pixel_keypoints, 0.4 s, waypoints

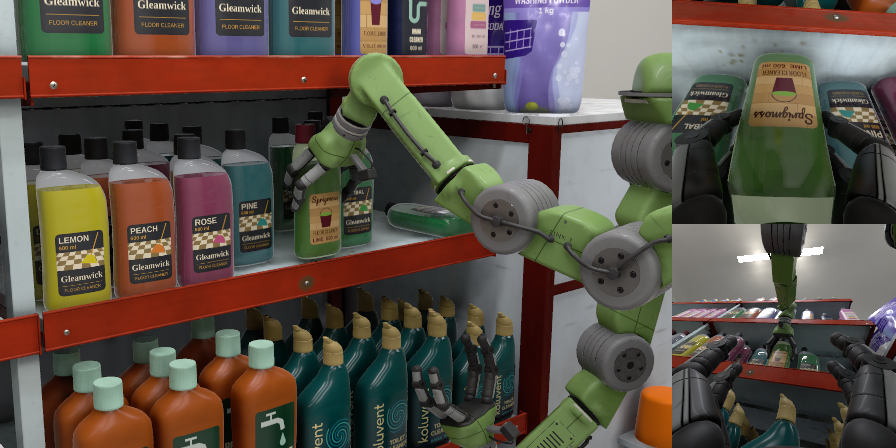R 185 215 1373, -30 -94 -15, 73 -33 60, 104, tips 18 -60 147, 18 60 147, -18 60 147, -18 -60 147. L -39 -52 1463, -39 67 63, -77 13 -63, 79, tips 19 46 146, 18 -49 146, -18 -33 145, -18 32 146. Camera 1482, 0 -98 -19

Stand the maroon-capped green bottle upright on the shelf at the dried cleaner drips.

R634798500590722501637675499t500500500i500500500m500500500r500500500 L505383501459462504496455497t500462491i501552485m501544483r501457481
